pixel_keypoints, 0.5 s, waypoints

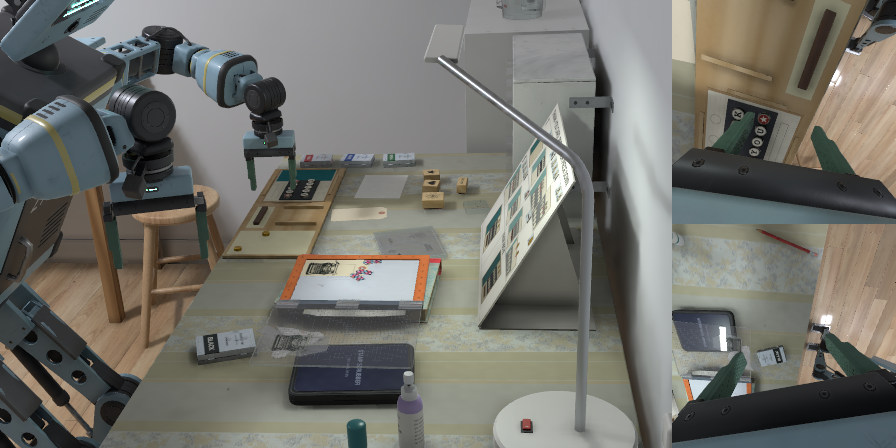R -249 43 1346, 5 92 38, -98 11 -14, 110. L -143 -91 2154, 6 91 40, -99 2 10, 80. Base. Camera 808, -7 -92 -40

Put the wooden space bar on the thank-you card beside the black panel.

R315425500373535500279551500 L427369483407455468455435499 B500500500
